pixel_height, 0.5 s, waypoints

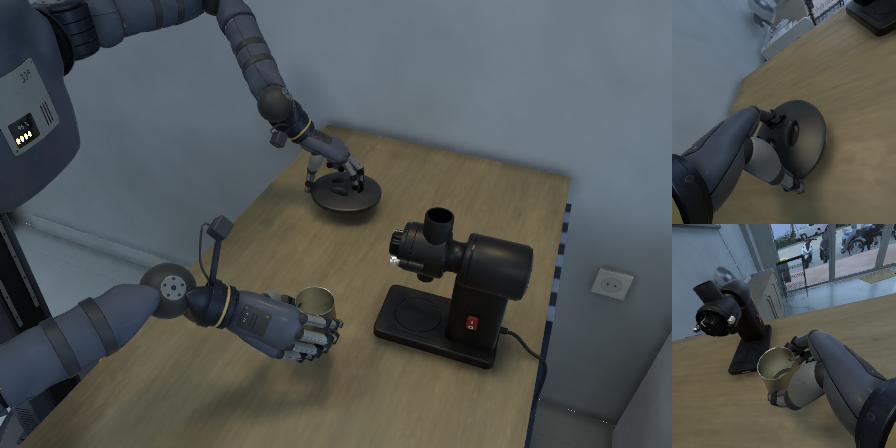R -28 612 564, 50 61 61, 78 0 -63, 61, tips 14 11 125, 21 89 127, 4 85 126, -12 84 121, -28 86 109. L 3 669 987, 8 100 -1, -99 8 7, 88, tips 13 8 124, 23 -94 126, 5 -96 126, -10 -42 56, -22 -42 51. Base. Camera 717, 1 61 79, 100 -1 0

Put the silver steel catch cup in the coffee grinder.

R338308095500542500485t499514499m501487498r500500500l500501500 L332187048500500500485t501479503i501513501m499508500r500500500l501500500 B500500500
